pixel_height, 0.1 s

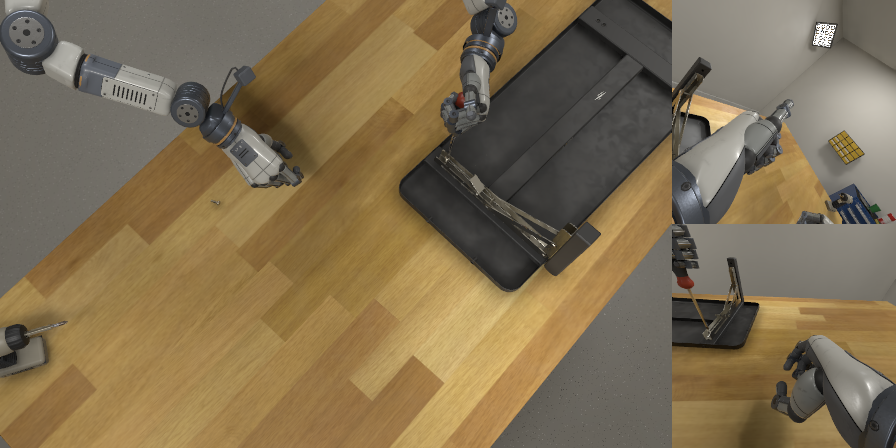R -111 1104 503, 52 83 21, 47 -7 -88, 9, tips 18 30 106, 18 64 108, 6 43 74, -10 40 66, -22 39 59. L 120 943 504, -87 4 -50, -50 2 87, 0, tips 66 -95 80, 22 -36 65, 5 -33 66, -12 -32 67, -28 -38 70. Camera 1205, -3 94 33, 100 3 0

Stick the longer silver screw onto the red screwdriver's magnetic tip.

R294164101500500500501t500500500i500500500m500500499r500500500l500500500 L428119262499503501500t498499500i500497494m500496494r501499496l500500498
